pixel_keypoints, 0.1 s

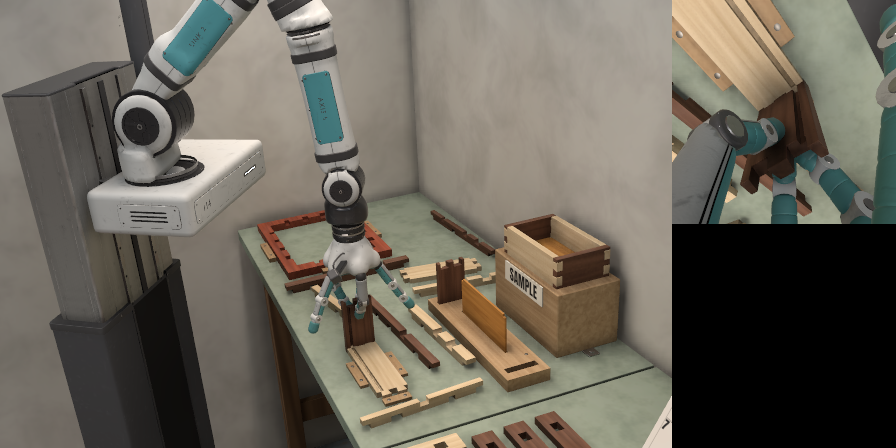R 39 160 1418, 10 92 38, -31 -34 89, 8, tips 0 -13 146, 94 -30 143, 7 10 146, -7 10 146, -96 -31 143. Camera 787, -10 -92 -39

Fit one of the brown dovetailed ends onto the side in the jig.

R514539500521628502517621498t500500499i500500500m500501500r500501500l501500500
